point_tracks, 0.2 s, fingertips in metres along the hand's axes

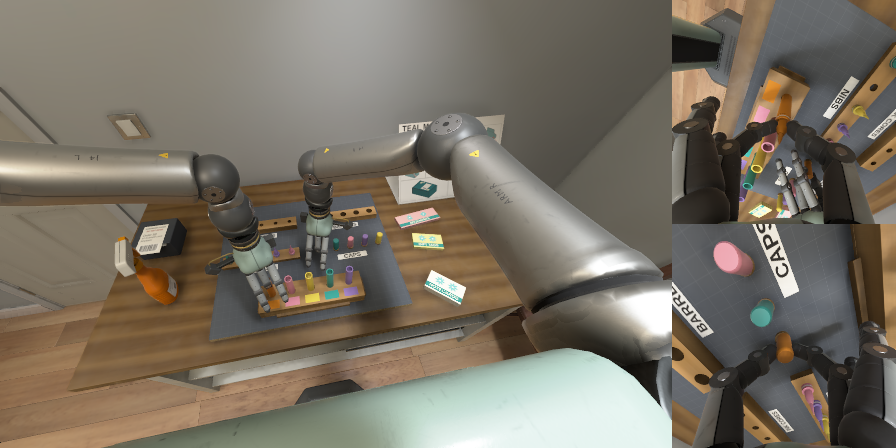R -47 64 786, -1 66 75, -17 74 -65, 13, tips 0 -15 144, 23 88 141, 0 15 146, -23 81 144. L -181 134 610, 4 68 74, -51 -62 60, 6, tips 0 11 143, 23 -78 145, 0 -13 145, -23 -78 145. Base. Camera 713, 0 -63 -78
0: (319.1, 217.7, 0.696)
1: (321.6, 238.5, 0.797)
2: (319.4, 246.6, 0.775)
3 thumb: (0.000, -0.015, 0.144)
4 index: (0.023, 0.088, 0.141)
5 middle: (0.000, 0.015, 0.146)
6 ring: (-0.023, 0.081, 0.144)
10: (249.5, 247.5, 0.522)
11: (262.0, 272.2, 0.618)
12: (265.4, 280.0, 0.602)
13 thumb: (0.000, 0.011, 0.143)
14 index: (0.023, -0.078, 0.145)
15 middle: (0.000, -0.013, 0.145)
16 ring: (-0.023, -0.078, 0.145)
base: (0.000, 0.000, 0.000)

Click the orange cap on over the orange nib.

0: (318.9, 217.4, 0.697)
1: (321.0, 239.9, 0.793)
2: (319.7, 244.7, 0.780)
3 thumb: (0.000, -0.001, 0.139)
4 index: (0.023, 0.085, 0.143)
5 middle: (0.000, -0.005, 0.136)
6 ring: (-0.023, 0.078, 0.145)
10: (249.0, 247.1, 0.520)
11: (261.8, 272.9, 0.614)
12: (264.4, 278.9, 0.602)
13 thumb: (0.000, -0.001, 0.138)
15 middle: (0.000, 0.008, 0.136)
16 ring: (-0.023, -0.077, 0.145)
